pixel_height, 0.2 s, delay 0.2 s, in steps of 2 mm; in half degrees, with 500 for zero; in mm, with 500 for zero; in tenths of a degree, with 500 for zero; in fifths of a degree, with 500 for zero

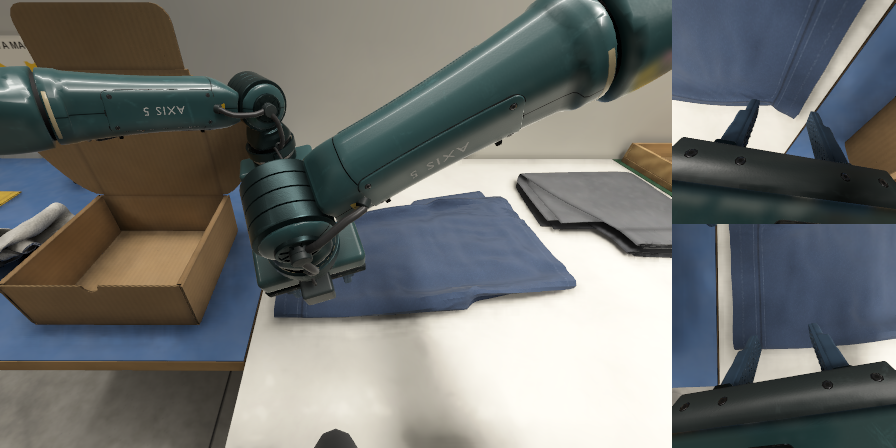R -20 318 281, 8 89 45, 96 -19 20, 59. L -71 319 431, 15 98 14, -97 17 -17, 59. Base. Head 0 38. Camera 1186, 0 61 79, 100 0 0

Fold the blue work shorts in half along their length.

R290288429504519502500 L294219429501518500500 B500500500 E500501
